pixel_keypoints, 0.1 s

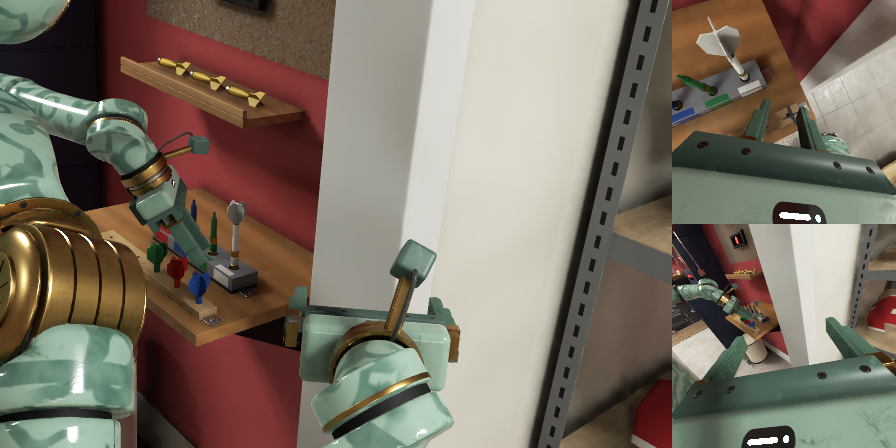R 29 74 732, -1 -24 97, 100 8 3, 110. L -201 38 1201, 47 79 40, 10 41 -91, 38. Base. Camera 616, 9 -92 -39

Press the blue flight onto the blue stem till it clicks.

R538701500 L320463502361577495368551496 B500500500
